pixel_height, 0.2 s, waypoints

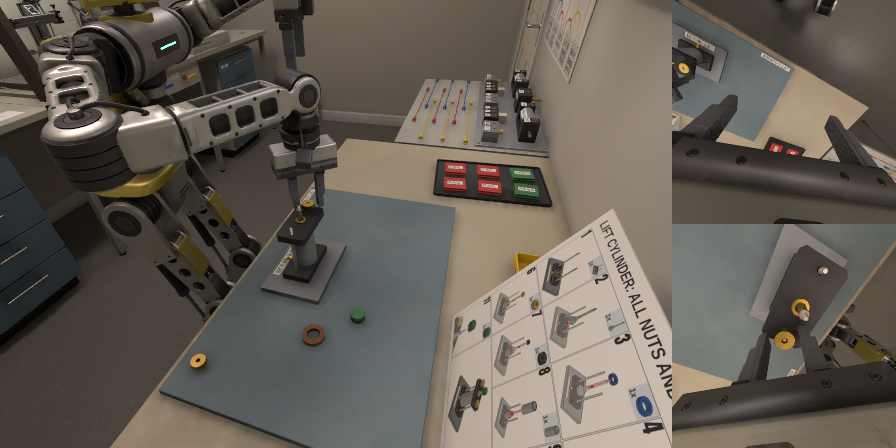R -70 375 572, 0 100 0, -94 0 -35, 36. L -93 167 826, 0 100 0, 7 0 100, 110. Base. Camera 526, -3 60 80, 100 5 0

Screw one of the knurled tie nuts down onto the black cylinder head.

R307201152500448500500 L295056359 B500500500
